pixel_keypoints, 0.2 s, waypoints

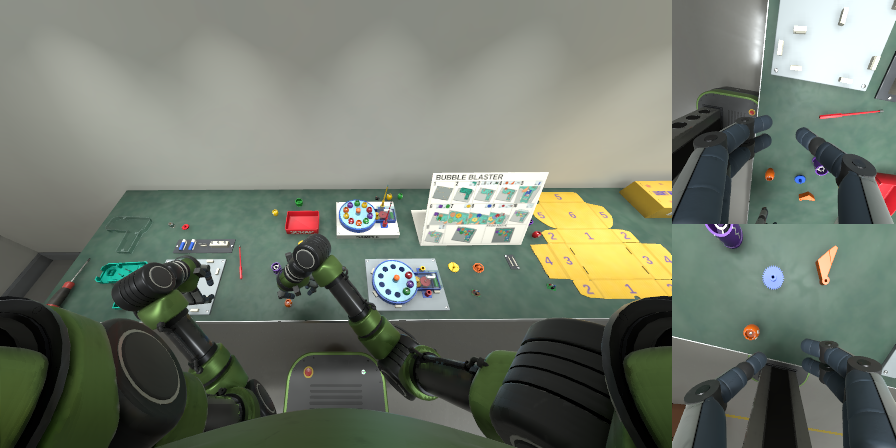R -114 219 718, 4 57 82, 93 -33 19, 37, tips 0 -28 145, 12 27 146, -12 27 146. L -384 196 671, 1 58 82, -8 -81 58, 25, tips 0 22 146, 12 -21 147, -12 -21 147. Base. Head 0 54. Camera 1565, 0 -58 -81

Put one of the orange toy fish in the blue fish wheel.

R439585497442610497456599499t500500500i500500500m500500500 L322583473350593480347620472t500500500i500500500m500499500 B500500500
